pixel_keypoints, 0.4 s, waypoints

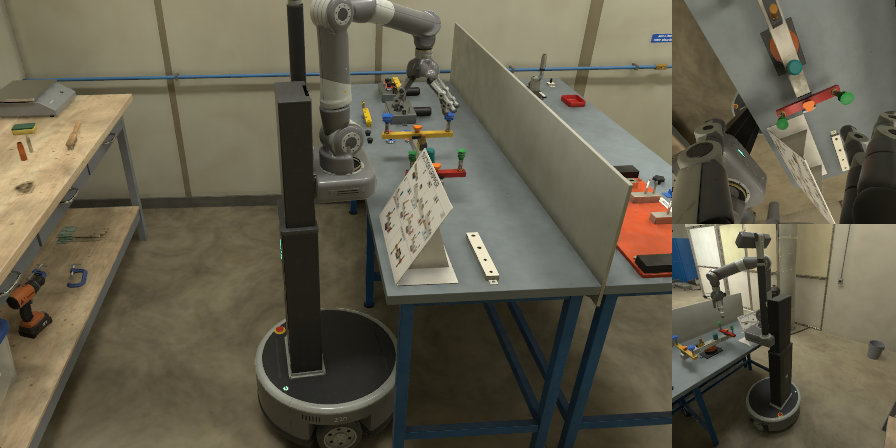R 301 -419 2087, 2 86 52, 92 19 -34, 152, tips 0 -93 176, 30 122 159, 0 90 178, -30 125 157. Base. Camera 1078, -1 -86 -51

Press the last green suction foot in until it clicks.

done
